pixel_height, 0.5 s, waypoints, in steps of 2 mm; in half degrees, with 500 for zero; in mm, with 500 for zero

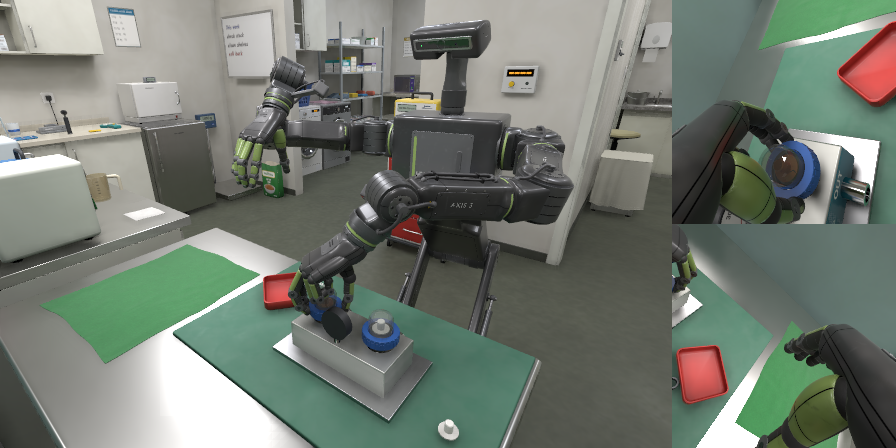R -147 210 766, 0 100 0, -52 0 -85, 96, tips 15 -12 123, 21 106 124, 4 106 125, -13 107 122, -28 104 102. L -24 374 525, 1 100 -1, 100 -1 6, 49, tips 10 -15 124, 25 -79 125, 7 -79 125, -10 -42 58, -21 -42 52. Camera 1289, -1 39 92, 100 2 0

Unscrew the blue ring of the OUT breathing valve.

R268174539500500500500 L325302458500399501498t499501500i500500500m500500500r500500500l500500500
